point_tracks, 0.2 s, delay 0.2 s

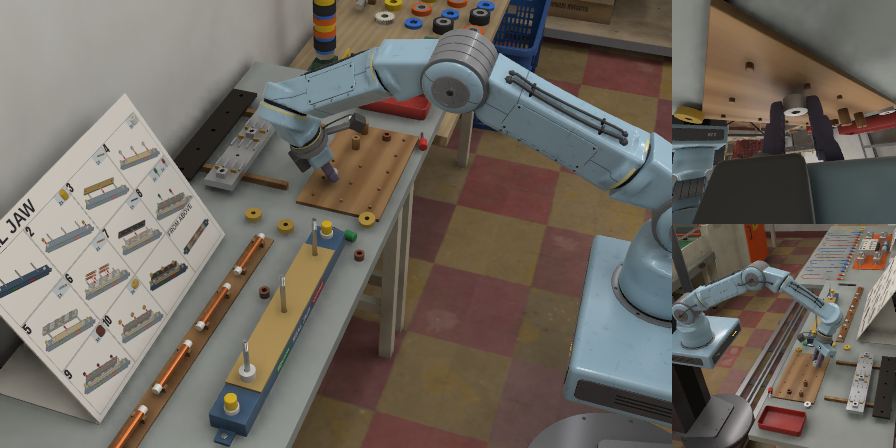R -8 -92 1579, 40 55 74, -44 -59 68, 22. Base. Camera 1003, 0 -75 -66
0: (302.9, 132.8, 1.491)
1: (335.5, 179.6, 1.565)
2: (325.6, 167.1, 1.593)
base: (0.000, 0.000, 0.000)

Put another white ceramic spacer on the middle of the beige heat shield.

0: (294.3, 131.3, 1.409)
1: (327.7, 178.5, 1.488)
2: (318.5, 168.1, 1.510)
